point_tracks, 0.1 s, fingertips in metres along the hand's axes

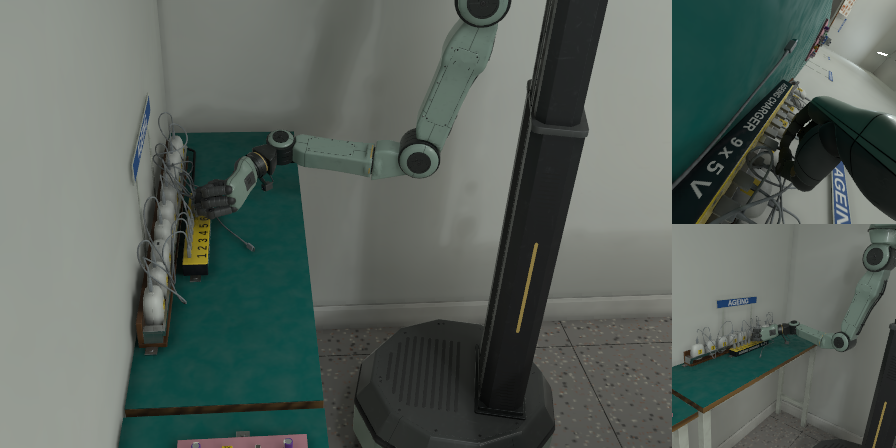R -336 -48 1899, -97 23 -3, 17 60 -78, 0, tips 20 47 130, 26 63 131, 8 54 75, -13 52 67. Base. Camera 1114, 4 -83 -56
0: (242.1, 191.1, 1.902)
1: (192.4, 200.4, 1.907)
2: (192.6, 205.3, 1.891)
3 thumb: (0.020, 0.047, 0.130)
4 index: (0.026, 0.063, 0.131)
5 middle: (0.008, 0.054, 0.075)
6 ring: (-0.013, 0.052, 0.067)
base: (0.000, 0.000, 0.000)

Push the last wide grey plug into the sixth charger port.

0: (242.0, 189.5, 1.900)
1: (192.2, 198.7, 1.904)
2: (192.4, 203.6, 1.888)
3 thumb: (0.023, 0.056, 0.125)
4 index: (0.027, 0.054, 0.126)
